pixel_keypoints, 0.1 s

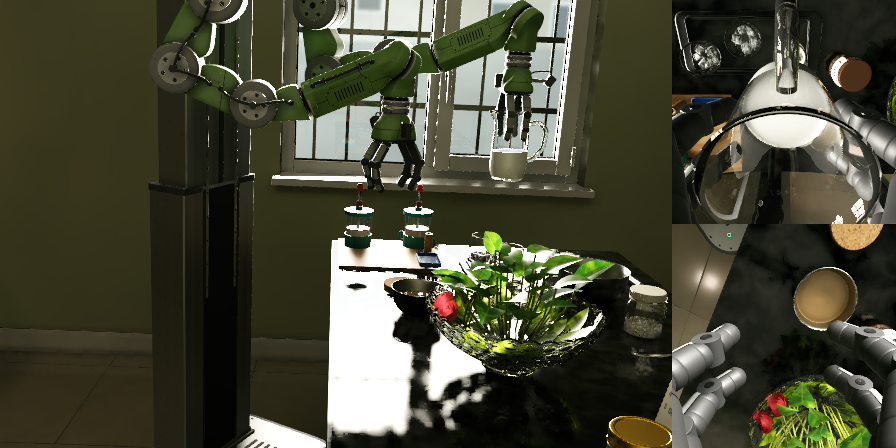R 119 -87 1565, -4 97 25, 87 -9 49, 60, tips 18 -38 147, 18 38 147, -18 38 147, -18 -38 147. L 410 -213 1707, -4 97 24, -1 24 -97, 65, tips 20 42 146, 18 -39 146, -18 -40 146, -18 43 146. Base. Camera 1354, 4 -97 -24

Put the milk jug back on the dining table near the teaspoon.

R556355499539440500567437498t500500500i500500500m500500500r500500500 L678283499676364503669359495t499468492i501547484m501547482r501451483 B545460429
